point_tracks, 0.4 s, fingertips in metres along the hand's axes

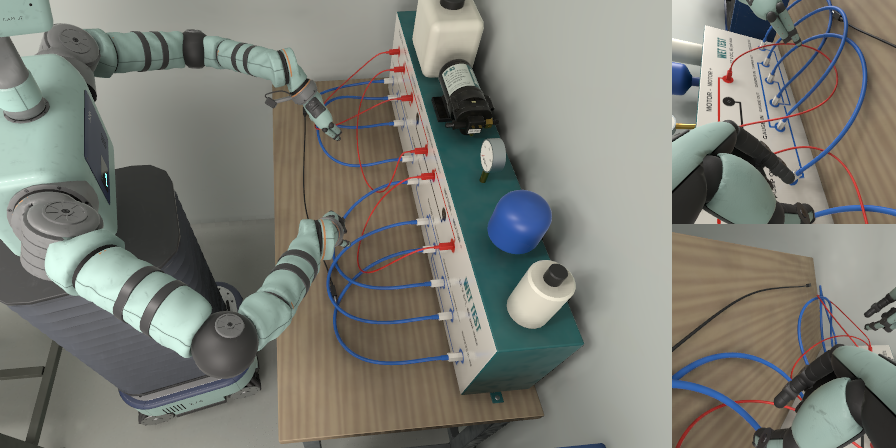R 21 28 1061, 51 40 76, -21 -80 56, 13, tips 13 22 104, 13 57 105, 5 37 62. L -5 -226 1145, 42 27 87, -53 -71 47, 12, tips 13 -22 105, 13 -57 106, 5 -36 62. Base. Camera 1011, 0 -57 -82
0: (315.9, 213.6, 0.970)
1: (345.9, 241.2, 1.052)
2: (342.8, 229.7, 1.070)
3 thumb: (0.013, 0.022, 0.104)
4 index: (0.013, 0.057, 0.105)
5 middle: (0.005, 0.037, 0.062)
10: (310.6, 108.2, 1.041)
11: (329.6, 127.9, 1.153)
12: (336.3, 135.7, 1.138)
13 thumb: (0.013, -0.022, 0.105)
14 index: (0.013, -0.057, 0.106)
15 middle: (0.005, -0.036, 0.062)
base: (0.000, 0.000, 0.000)

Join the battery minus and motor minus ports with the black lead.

0: (307.0, 195.0, 0.999)
1: (336.4, 229.6, 1.069)
2: (337.6, 218.3, 1.088)
3 thumb: (0.012, 0.021, 0.104)
4 index: (0.012, 0.057, 0.105)
10: (303.0, 101.2, 1.080)
11: (319.0, 117.7, 1.196)
12: (327.3, 124.1, 1.183)
14 index: (0.013, -0.058, 0.105)
